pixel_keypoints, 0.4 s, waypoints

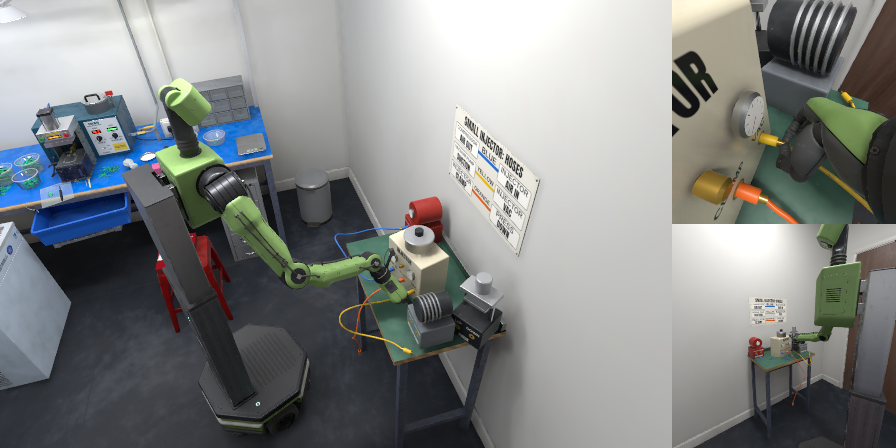R 262 273 1641, 40 40 83, 47 69 -56, 0, tips 17 39 106, 19 55 107, 6 45 62, -10 43 56. Base. Camera 2131, -7 -76 -65

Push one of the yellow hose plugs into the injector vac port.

R562592502568602502571608502t504522484i505479485m500500500r500500500 B500500500
